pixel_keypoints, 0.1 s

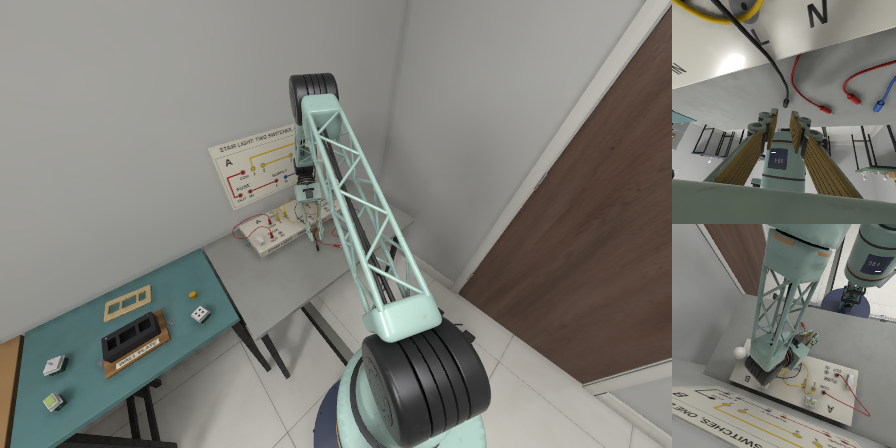R -95 54 1050, 18 98 -5, 97 -17 18, 26. Base. Camera 1631, 0 -72 -69

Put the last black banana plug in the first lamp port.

R474483503474522504484519504 B500500500
